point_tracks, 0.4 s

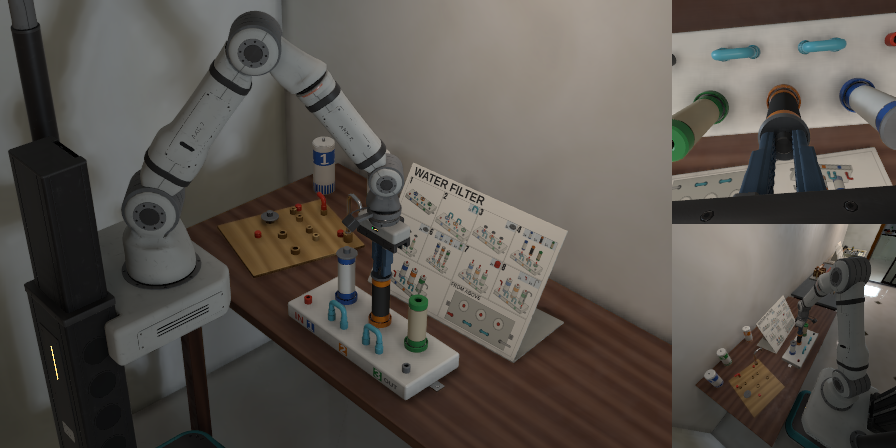R 97 92 2077, -1 84 54, -66 -41 63, 14. Base. Camera 1375, 0 -84 -54
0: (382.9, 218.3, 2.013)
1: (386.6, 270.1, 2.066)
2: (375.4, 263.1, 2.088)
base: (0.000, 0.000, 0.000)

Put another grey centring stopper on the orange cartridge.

0: (382.6, 219.8, 2.014)
1: (389.5, 273.3, 2.062)
2: (372.3, 262.6, 2.095)
